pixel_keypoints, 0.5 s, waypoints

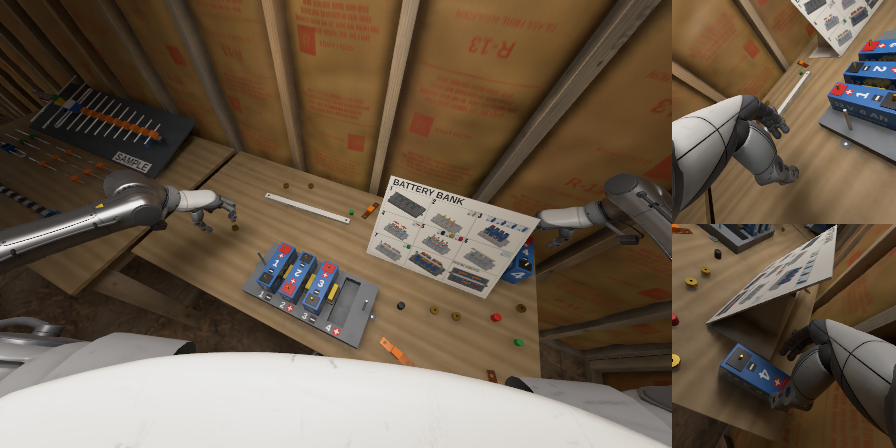R 633 55 711, 13 62 77, -87 -30 38, 63, tips 12 11 134, 26 90 135, 7 91 135, -11 43 71. L -358 -3 693, 0 57 82, -75 54 -38, 55, tips 13 -16 134, 26 -86 135, 7 -86 135, -11 -43 71. Base. Head 5 55. Camera 759, 0 -57 -82

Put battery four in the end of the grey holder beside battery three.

R708503559704543550671529552t500500500i500500500m500500500r500500500 L365458500372508497396486502t500501500i500500500m500500500r500500500 B500500500 E501500
